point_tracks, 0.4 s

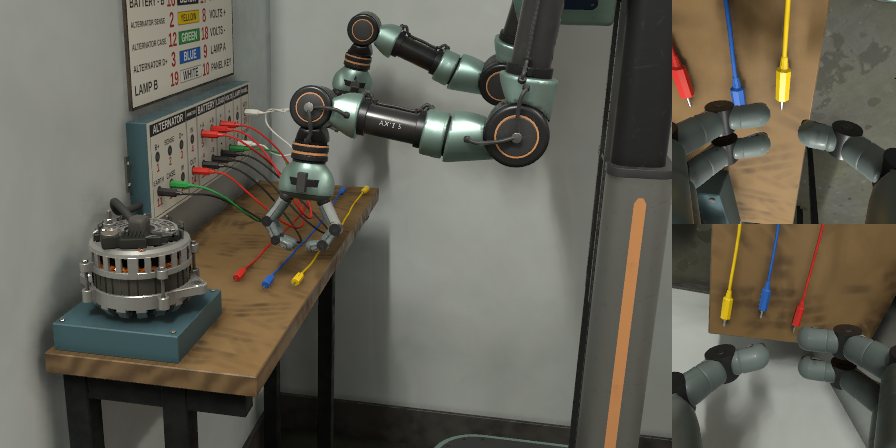R 15 -209 1861, -20 91 35, -98 -16 -14, 18, tips 0 -19 130, 12 17 131, -12 17 131. L -59 44 1345, -11 98 17, 97 14 -19, 18, tips 0 18 129, 12 -17 130, -12 -17 130. Base. Camera 501, 1 -95 -30
0: (352.7, 78.9, 1.819)
1: (349.9, 132.1, 1.864)
2: (333.4, 129.1, 1.859)
3: (0.000, -0.019, 0.130)
4: (0.012, 0.017, 0.131)
5: (-0.012, 0.017, 0.131)
10: (306.4, 177.2, 1.325)
11: (309.9, 251.3, 1.342)
12: (287.6, 247.9, 1.349)
13: (0.000, 0.018, 0.129)
14: (0.012, -0.017, 0.130)
15: (-0.012, -0.017, 0.130)
base: (0.000, 0.000, 0.000)

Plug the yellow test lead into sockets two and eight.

0: (367.7, 110.0, 1.852)
1: (370.8, 160.7, 1.902)
2: (354.6, 158.4, 1.907)
3: (0.000, -0.018, 0.129)
4: (0.012, 0.016, 0.130)
10: (306.4, 177.1, 1.325)
11: (309.9, 251.3, 1.342)
12: (287.6, 247.9, 1.349)
14: (0.012, -0.016, 0.130)
15: (-0.012, -0.016, 0.130)
